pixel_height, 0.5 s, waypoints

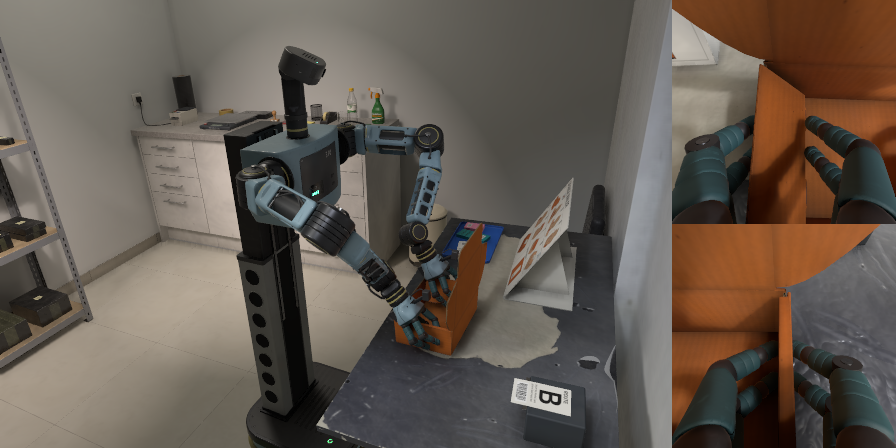R 197 821 1037, 57 73 -37, -51 -4 -86, 4, tips 18 -10 129, 19 10 129, -19 9 129, -19 -11 128. L 292 807 1225, 49 82 -28, -49 0 -87, 42, tips 19 29 131, 19 -30 131, -19 -31 132, -19 30 132. Base. Camera 856, -3 41 91, 100 7 0

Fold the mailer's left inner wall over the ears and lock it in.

R432341032499499497496t500510495i500483492m500482490r500514493 L454296046498497488485t500498500i500504500m500505499r500497500 B500500500
